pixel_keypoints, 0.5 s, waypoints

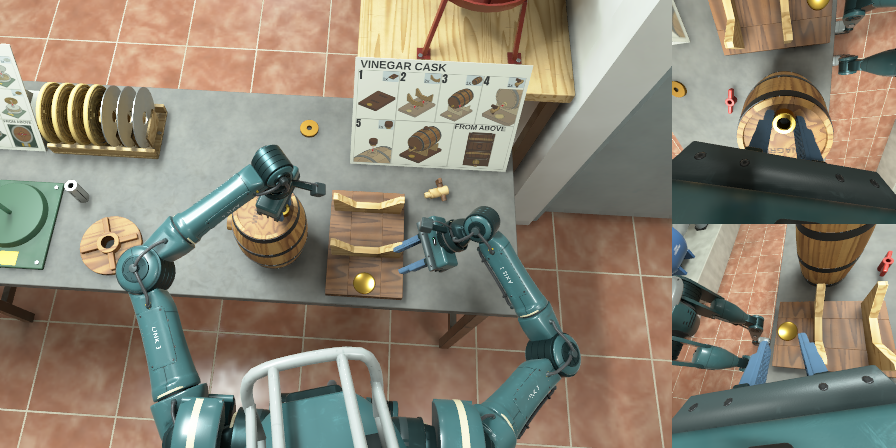R 149 79 1264, -69 38 61, -20 -92 34, 40. L -117 -33 1233, 0 36 93, -39 86 -33, 29. Base. Camera 1377, 0 -36 -93

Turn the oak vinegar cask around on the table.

R608522500 L437449495439488499445479491 B500500500
